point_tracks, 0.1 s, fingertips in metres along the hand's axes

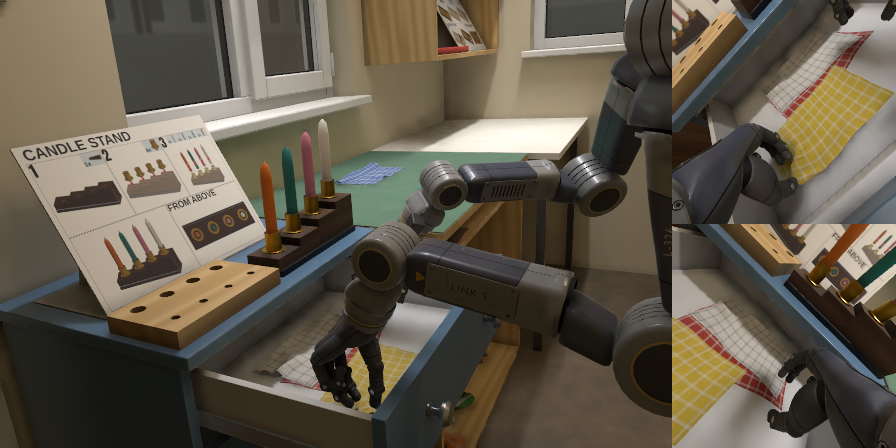R 88 133 1029, 8 96 28, -94 -3 35, 47, tips 15 16 124, 24 78 125, 6 78 126, -10 40 66, -21 40 59. L 37 242 773, 25 96 15, 75 -10 -65, 24, tips 15 -27 124, 24 -66 125, 6 -66 126, -10 -40 65, -21 -39 59. Base. Camera 1121, -8 -95 -29
0: (378.6, 233.0, 0.995)
1: (400.0, 295.5, 1.017)
2: (365.1, 293.0, 1.041)
3 thumb: (0.015, 0.016, 0.124)
4 index: (0.024, 0.078, 0.125)
5 middle: (0.006, 0.078, 0.126)
6 ring: (-0.010, 0.040, 0.066)
7 little: (-0.021, 0.040, 0.059)
10: (339.7, 316.0, 0.756)
11: (373.8, 397.7, 0.759)
12: (349.0, 394.4, 0.788)
13 thumb: (0.015, -0.027, 0.124)
14 index: (0.024, -0.066, 0.125)
15 middle: (0.006, -0.066, 0.126)
16 ring: (-0.010, -0.040, 0.065)
17 little: (-0.021, -0.039, 0.059)
base: (0.000, 0.000, 0.000)

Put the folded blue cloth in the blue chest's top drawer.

3 thumb: (0.015, 0.015, 0.124)
4 index: (0.024, 0.078, 0.126)
5 middle: (0.007, 0.079, 0.125)
7 little: (-0.021, 0.040, 0.058)
10: (336.8, 301.1, 0.753)
11: (370.0, 383.3, 0.758)
12: (345.1, 380.0, 0.786)
15 middle: (0.007, -0.067, 0.126)
17 little: (-0.022, -0.039, 0.059)
